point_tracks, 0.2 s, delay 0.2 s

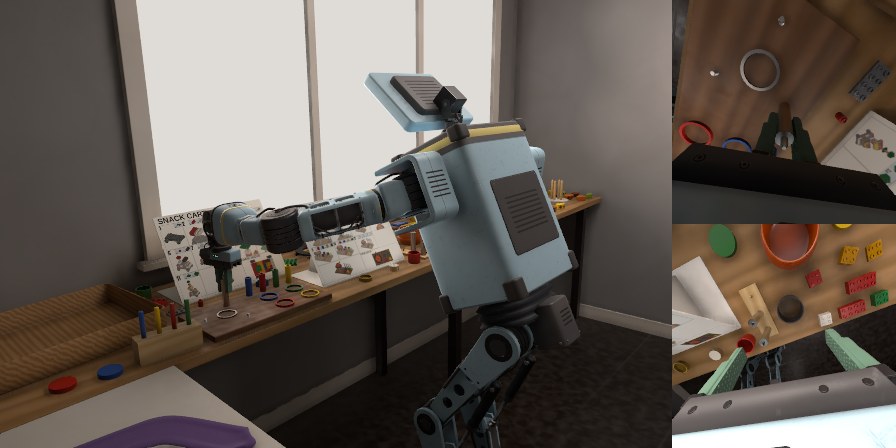R 365 -76 1999, 4 97 22, 83 -16 53, 110. L -331 191 1500, 5 97 23, -85 -8 51, 19. Base. Camera 584, -4 -97 -22
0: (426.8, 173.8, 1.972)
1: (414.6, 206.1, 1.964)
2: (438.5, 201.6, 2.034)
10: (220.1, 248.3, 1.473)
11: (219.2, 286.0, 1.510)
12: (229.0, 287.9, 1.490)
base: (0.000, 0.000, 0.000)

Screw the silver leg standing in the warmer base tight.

0: (426.7, 173.8, 1.972)
1: (414.5, 206.1, 1.964)
2: (438.5, 201.6, 2.034)
10: (219.7, 248.4, 1.472)
11: (224.1, 285.2, 1.515)
12: (223.3, 288.8, 1.485)
